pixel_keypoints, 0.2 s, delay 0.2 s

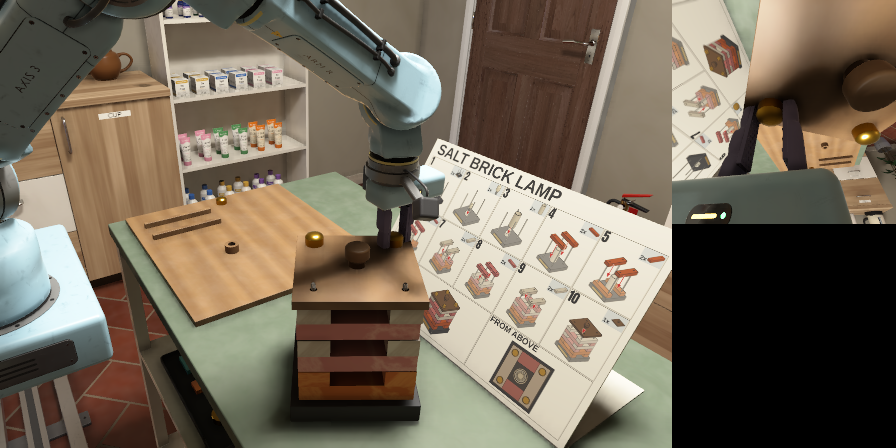R 70 18 705, -2 89 46, -84 23 -49, 25. Base. Camera 544, 2 -89 -46

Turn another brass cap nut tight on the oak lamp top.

R554389514555514493541510531 B500500500
